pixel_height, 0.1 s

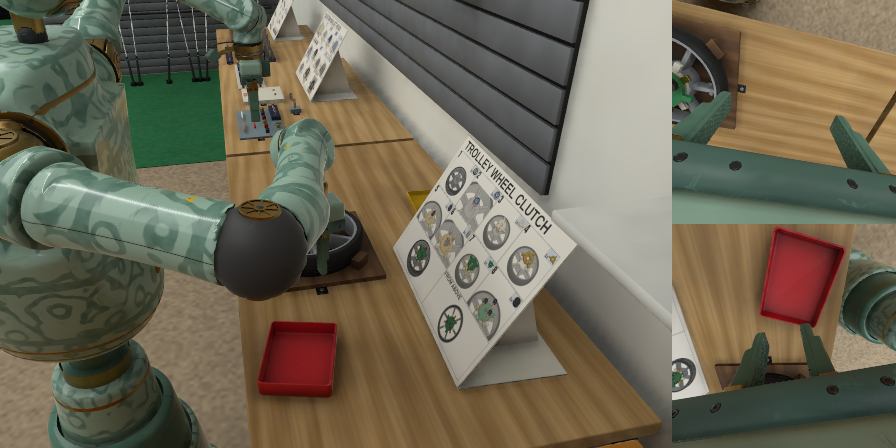R -50 515 720, 0 100 1, -92 0 -40, 36. L -202 431 1268, 0 100 0, -18 0 98, 110. Base. Camera 679, -1 51 86, 100 1 0

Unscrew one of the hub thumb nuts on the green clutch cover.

R308270162500511500500 L253107248
